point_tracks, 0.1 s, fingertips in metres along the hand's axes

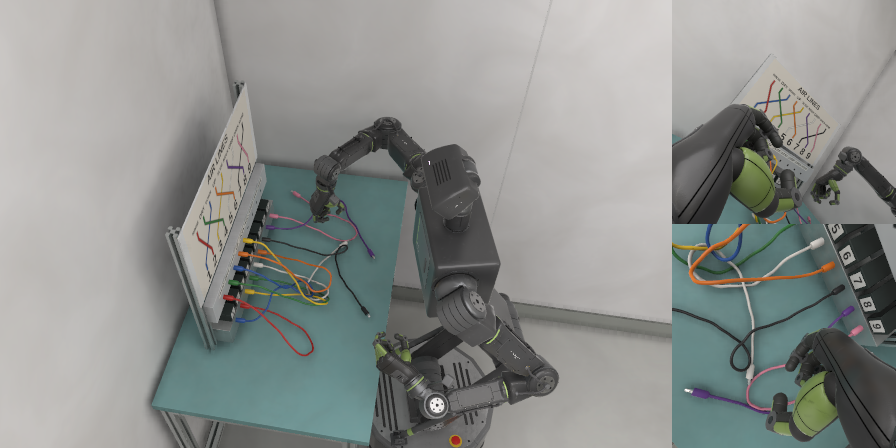R -5 -24 2084, 53 42 73, -82 49 31, 16, tips 17 25 106, 17 69 108, 6 44 74, -10 40 66, -21 39 59. L 142 289 1704, -15 -81 57, 86 17 47, 17, tips 17 -25 106, 17 -69 108, 6 -44 75, -10 -40 66, -21 -39 59. Base. Camera 1746, -2 -64 -77
0: (313.1, 199.3, 1.996)
1: (337.9, 213.1, 2.079)
2: (328.9, 218.5, 2.090)
3 thumb: (0.017, 0.025, 0.106)
4 index: (0.017, 0.069, 0.108)
5 middle: (0.006, 0.044, 0.074)
6 ring: (-0.010, 0.040, 0.066)
7 little: (-0.021, 0.039, 0.059)
10: (397.1, 373.0, 1.637)
11: (393.4, 331.4, 1.713)
12: (382.1, 330.1, 1.696)
13 thumb: (0.017, -0.025, 0.106)
14 index: (0.017, -0.069, 0.108)
15 middle: (0.006, -0.044, 0.075)
16 ring: (-0.010, -0.040, 0.066)
17 little: (-0.021, -0.039, 0.059)
base: (0.000, 0.000, 0.000)

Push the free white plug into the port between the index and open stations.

0: (315.1, 204.2, 1.992)
1: (338.0, 214.1, 2.085)
2: (329.4, 220.7, 2.093)
5 middle: (0.006, 0.043, 0.074)
7 little: (-0.021, 0.039, 0.060)
10: (397.0, 373.0, 1.637)
11: (393.5, 331.3, 1.713)
12: (382.1, 330.1, 1.696)
13 thumb: (0.017, -0.024, 0.106)
